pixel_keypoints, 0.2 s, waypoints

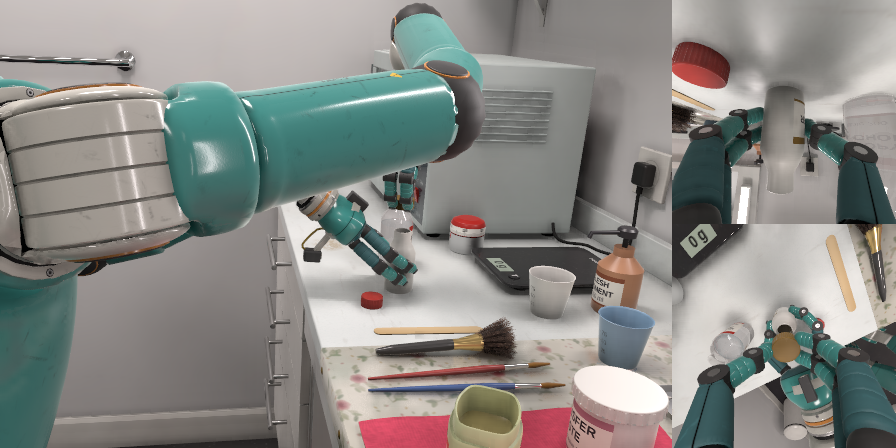R 99 -40 935, -5 95 30, -32 26 -91, 20, tips 0 -19 144, 12 19 146, -12 18 146. L 97 63 966, 76 60 26, -8 -30 95, 35, tips 0 26 145, 12 -27 146, -12 -24 146. Camera 384, 5 -95 -30

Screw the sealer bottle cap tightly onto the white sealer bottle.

R574354505569472497565478512t500530484i500473488m500476489 L503490500560553493565568508t500469486i500527491m500523491
